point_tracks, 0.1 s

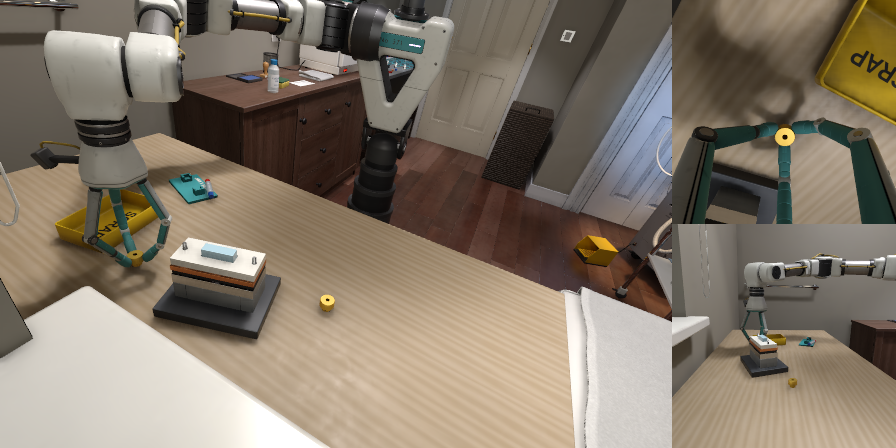R -337 53 571, -14 82 55, 34 -48 81, 19, tips 0 -14 199, 14 9 199, -14 9 199. Base. Camera 1214, 14 -82 -55
0: (118.5, 191.9, 0.505)
1: (123.5, 261.3, 0.555)
2: (142.6, 248.3, 0.587)
3: (0.000, -0.014, 0.199)
4: (0.014, 0.009, 0.199)
5: (-0.014, 0.009, 0.199)
base: (0.000, 0.000, 0.000)

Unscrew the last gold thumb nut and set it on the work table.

0: (119.9, 196.5, 0.511)
1: (128.5, 262.1, 0.567)
2: (139.8, 254.3, 0.586)
3: (0.000, -0.003, 0.195)
4: (-0.004, 0.001, 0.192)
5: (0.004, -0.001, 0.192)
